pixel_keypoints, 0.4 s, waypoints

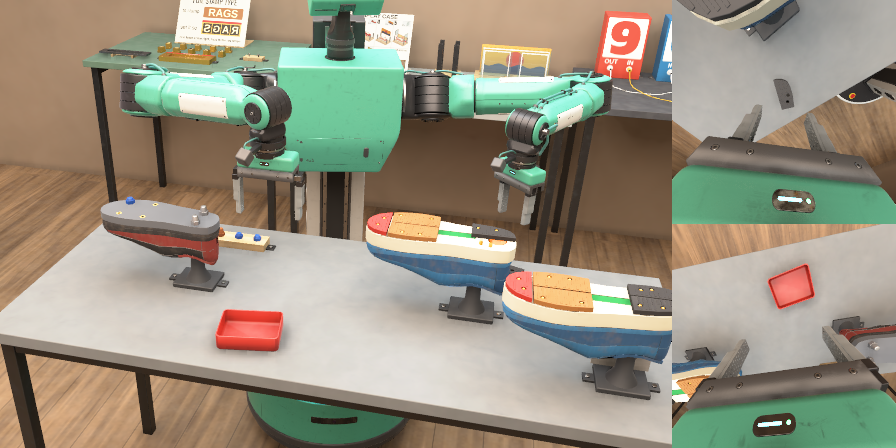R -133 -29 1429, -2 89 45, -98 -12 18, 110. L 410 -25 1660, -2 89 46, -53 -40 75, 63. Base. Camera 907, 2 -89 -45

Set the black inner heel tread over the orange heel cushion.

R432393500465484500401471500 L680483551657542542690557557 B500500500
